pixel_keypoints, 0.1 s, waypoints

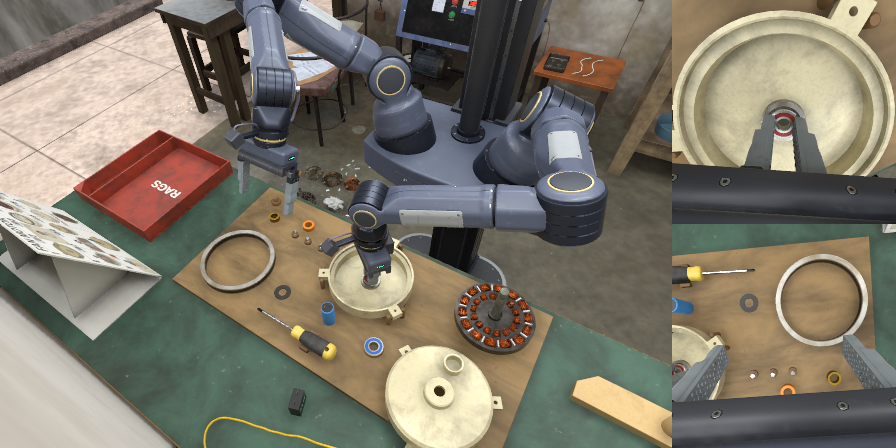R -145 -55 873, -14 85 51, -83 -38 41, 110. L 76 112 928, 6 66 75, -29 -71 65, 17. Base. Camera 1673, -7 -66 -75

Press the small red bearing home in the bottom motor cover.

R434377500454476500406443499 L533527508530569507536588507 B500499499
